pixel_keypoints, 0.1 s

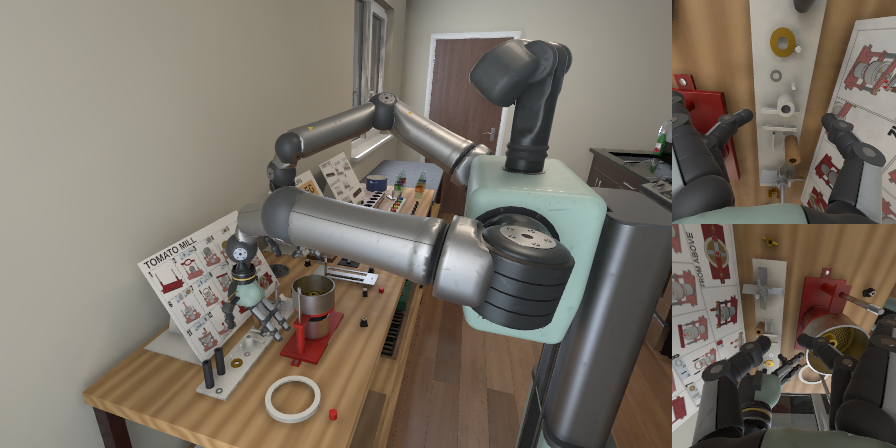R -141 80 1052, 1 93 36, 98 6 -17, 30, tips 0 -24 145, 23 101 131, 0 23 146, -23 101 131. L -233 276 981, -1 93 36, -94 -13 30, 80, tips 0 54 145, 23 -102 129, 0 -43 145, -23 -102 129. Base. Camera 676, 1 -93 -36

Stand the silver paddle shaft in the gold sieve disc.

R441487527435544526453545527t500500500i500503497m500500500r500503497 L409595500399649498426659503t500491499i500501500m500511487r500499500 B500500500
